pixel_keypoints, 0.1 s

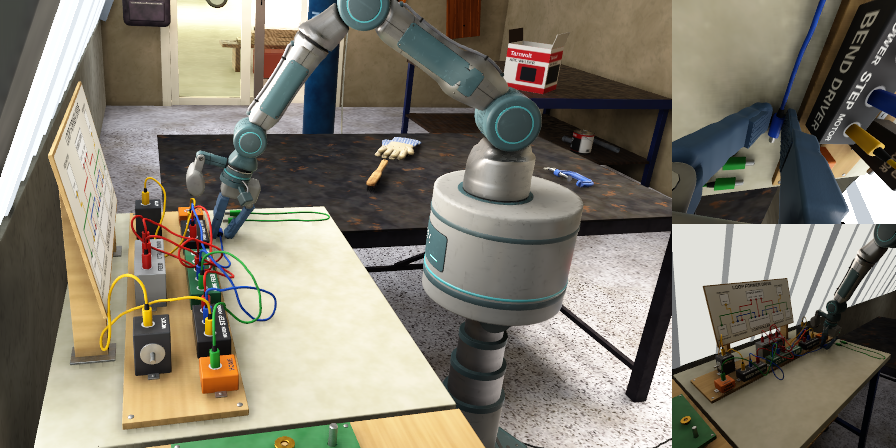R -281 19 1581, -36 85 38, -91 -23 -35, 17. Base. Camera 655, 7 -92 -38

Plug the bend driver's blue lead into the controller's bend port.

R397444500386512498377509502 B500500500
